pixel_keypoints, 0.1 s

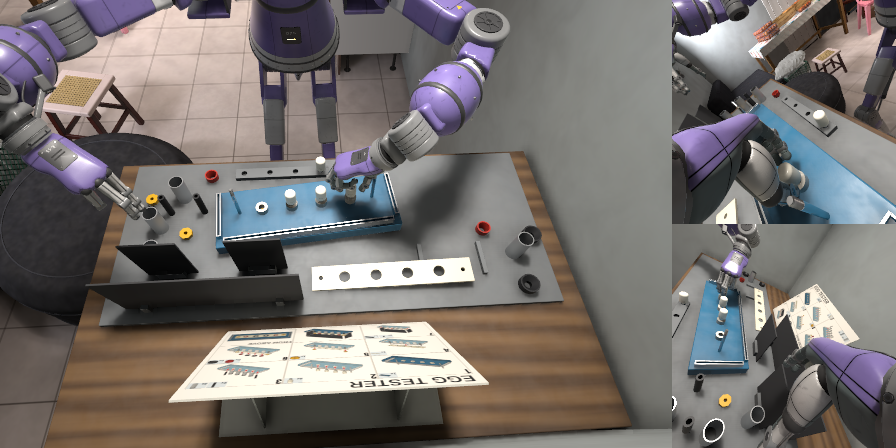R -404 -49 670, -1 49 87, 88 42 -23, 96, tips 15 -12 123, 23 106 124, 6 106 125, -10 40 66. L 35 -87 849, -1 50 87, 99 13 -6, 34, tips 15 -22 125, 23 -71 126, 6 -71 125, -10 -40 66. Base. Camera 797, 1 -49 -87

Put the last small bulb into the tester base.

R237376476255428479301464481t500506501i500492501m500495500r500500500 L519374462528432467504428467t500500500i500499500m500501500r500499499 B500500500
